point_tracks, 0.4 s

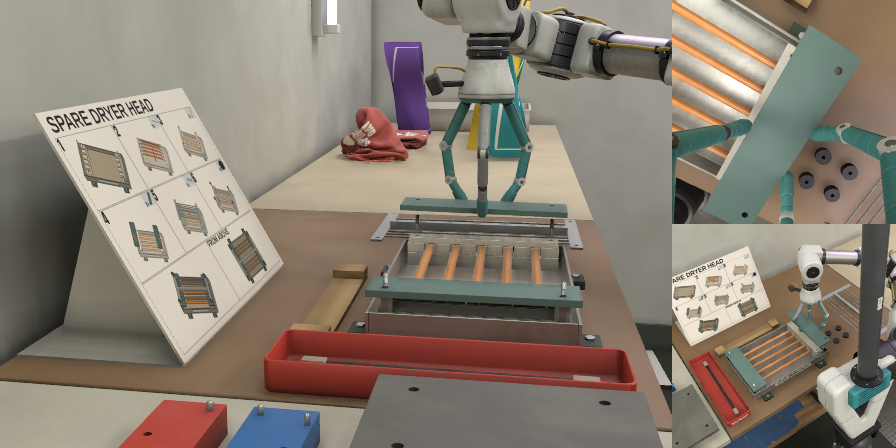R 211 -30 1284, 1 98 21, 20 -21 96, 64, tips 0 -45 199, 29 21 199, -29 21 199. Camera 325, 0 -98 -21
0: (485.0, 117.6, 1.258)
1: (481.3, 207.4, 1.243)
2: (483.6, 196.4, 1.324)
3: (0.000, -0.045, 0.199)
4: (0.029, 0.021, 0.199)
5: (-0.029, 0.021, 0.199)

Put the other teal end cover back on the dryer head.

0: (485.5, 120.8, 1.246)
1: (482.0, 210.3, 1.238)
2: (483.8, 201.3, 1.304)
3: (0.000, -0.030, 0.198)
4: (0.024, 0.009, 0.197)
5: (-0.024, 0.011, 0.197)
